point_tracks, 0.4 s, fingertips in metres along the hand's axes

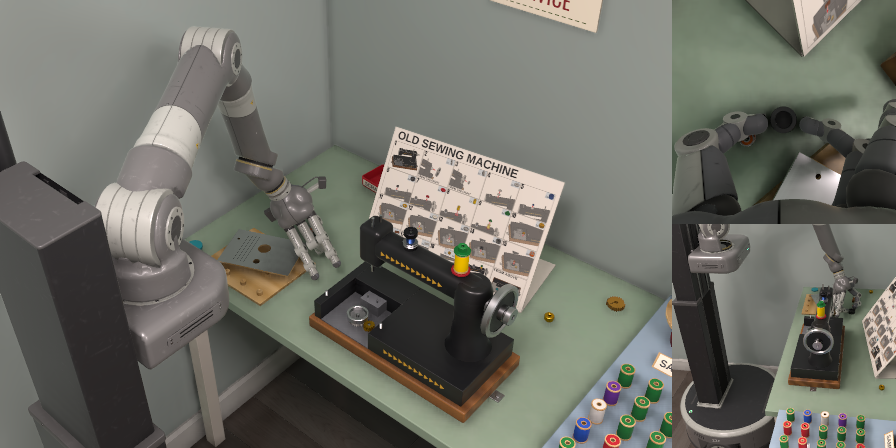R -35 38 2061, 52 64 56, 13 59 -79, 39, tips 0 -32 158, 30 125 157, 0 30 160, -30 123 159. Base. Camera 1321, -2 -78 -62
0: (293.3, 206.4, 1.993)
1: (319.1, 231.1, 2.084)
2: (322.0, 246.0, 2.037)
3 thumb: (0.000, -0.032, 0.158)
4 index: (0.030, 0.125, 0.157)
5 middle: (0.000, 0.030, 0.160)
6 ring: (-0.030, 0.123, 0.159)
base: (0.000, 0.000, 0.000)

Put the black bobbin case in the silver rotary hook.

0: (293.4, 206.3, 1.993)
1: (319.5, 232.2, 2.080)
2: (321.9, 244.6, 2.041)
3 thumb: (0.000, -0.027, 0.158)
4 index: (0.030, 0.124, 0.156)
5 middle: (0.000, 0.025, 0.160)
6 ring: (-0.030, 0.126, 0.156)
